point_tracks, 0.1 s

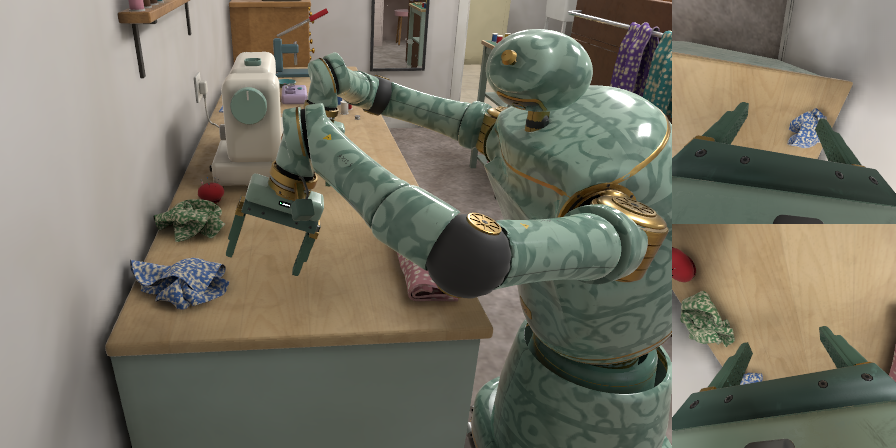R -66 -104 1149, -25 87 43, 97 20 16, 95. L -110 51 848, -34 85 41, -94 -29 -19, 95. Base. Camera 686, 0 -89 -46
0: (317.2, 119.0, 1.098)
1: (276.6, 167.3, 1.140)
2: (330.0, 179.3, 1.158)
10: (287.6, 188.4, 0.799)
11: (227.6, 245.7, 0.837)
12: (299.2, 266.3, 0.859)
base: (0.000, 0.000, 0.000)

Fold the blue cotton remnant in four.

10: (287.5, 190.6, 0.806)
11: (239.1, 250.8, 0.846)
12: (285.1, 261.7, 0.869)
